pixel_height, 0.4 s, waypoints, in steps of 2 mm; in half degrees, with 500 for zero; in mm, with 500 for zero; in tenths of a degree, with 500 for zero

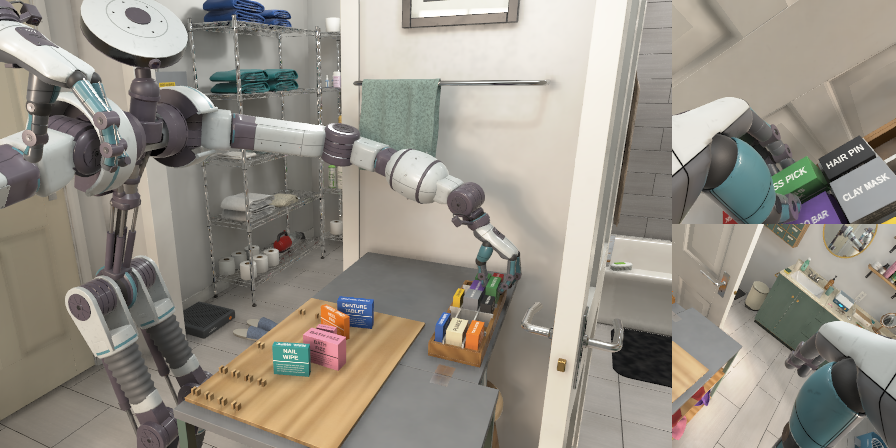R -354 100 665, 0 100 0, 95 0 -32, 119, tips 21 -14 152, 30 130 154, 6 130 155. L 441 581 1291, -7 100 3, -90 -7 44, 24, tips 22 -34 153, 34 -78 155, 9 -79 154. Base. Camera 1490, 0 29 96, 100 1 0

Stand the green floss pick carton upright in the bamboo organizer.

R073152695 L494282455500500500503t500501500i500499500m500499500 B500500500
